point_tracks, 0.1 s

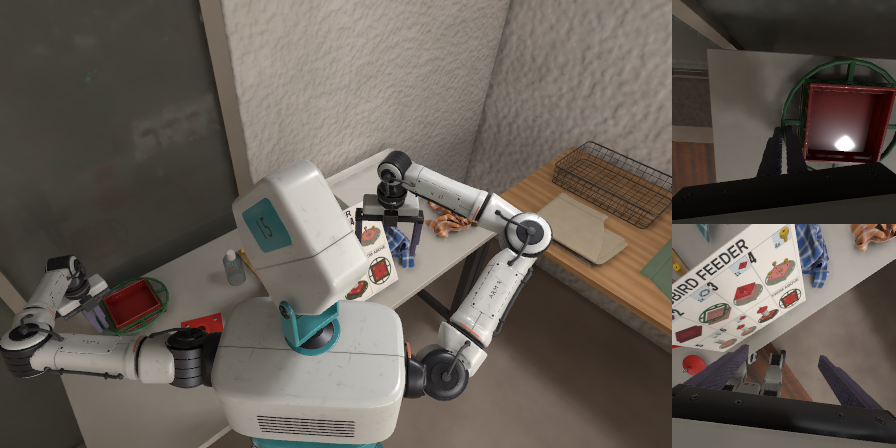R 129 65 1121, 0 72 69, 100 4 -4, 128. L -692 299 1269, 0 72 69, 63 -53 56, 8. Base. Camera 1120, 0 -72 -69
0: (388.4, 213.9, 1.038)
1: (356.1, 246.7, 1.124)
2: (413.1, 249.1, 1.118)
10: (84.0, 300.1, 1.186)
11: (104.6, 321.5, 1.277)
12: (95.7, 327.7, 1.261)
base: (0.000, 0.000, 0.000)

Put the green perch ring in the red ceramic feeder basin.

10: (84.3, 300.8, 1.188)
11: (103.7, 322.9, 1.277)
12: (97.4, 327.4, 1.266)
